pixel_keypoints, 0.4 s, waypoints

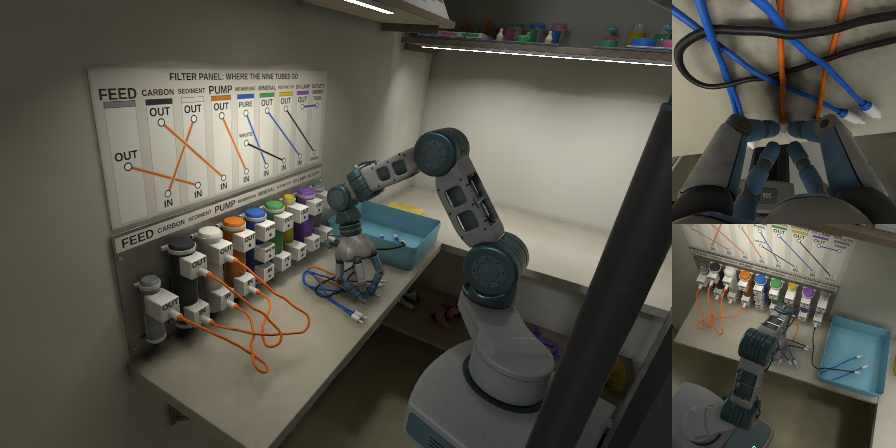R 74 181 1065, 20 97 14, 98 -20 0, 22, tips 0 -21 157, 20 0 157, 0 20 157, -21 0 157. Base. Camera 1472, 8 -91 -40

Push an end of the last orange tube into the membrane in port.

R516542508516607506535602505t500500500i500500500m500501500r500500500 B500500500
